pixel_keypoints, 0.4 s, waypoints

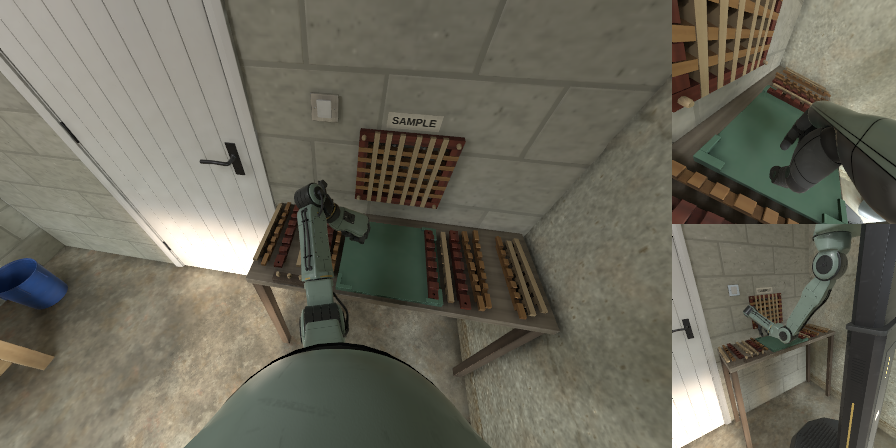R 68 37 904, 8 50 86, 98 11 -15, 18, tips 20 30 148, 20 82 150, 8 52 89, -14 48 80. Base. Head 1 49. Camera 796, 0 -66 -76

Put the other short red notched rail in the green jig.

R490488538490510536497511538t500500500i500500500m500500500r500500500 B500500500 E500501
